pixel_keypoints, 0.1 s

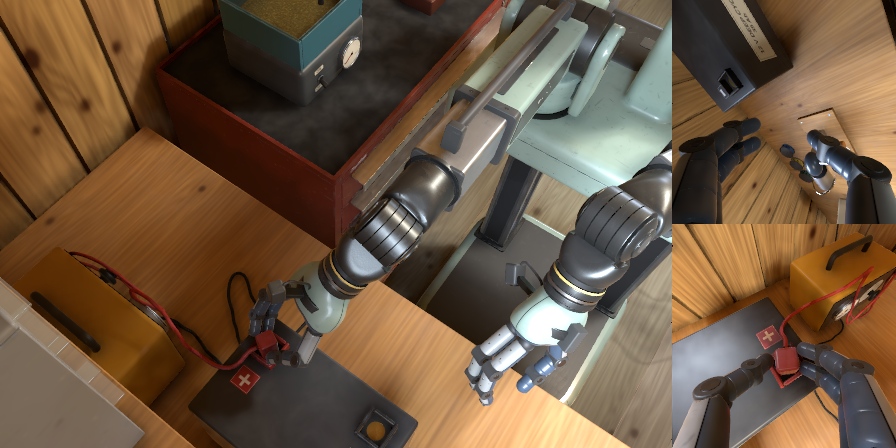R -88 157 840, -60 60 53, -39 -79 47, 26, tips 0 -20 145, 12 22 147, -12 23 147. L 205 194 764, -32 79 52, 88 4 47, 50, tips 0 34 145, 12 -33 146, -12 -33 146. Camera 1030, 0 -51 -86

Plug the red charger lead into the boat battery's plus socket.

R489597496442696495430646497t500498500i500500500m500500500 L716631500689733501644741498t500500500i500500500m500500500
